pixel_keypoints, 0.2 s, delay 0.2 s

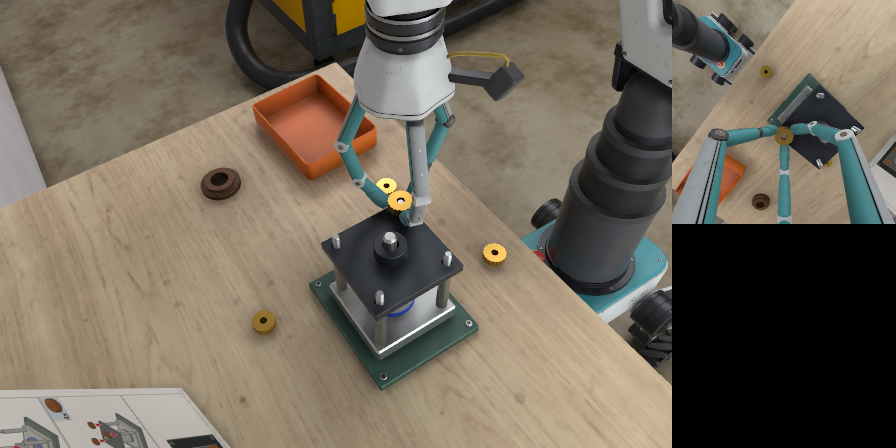R 68 -24 605, 8 61 79, -74 57 -37, 22, tips 0 -17 199, 15 8 199, -15 9 199. Camera 594, -8 -61 -79

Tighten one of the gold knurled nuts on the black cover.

R564334499576467481550461517t500515495i481489493m518488493
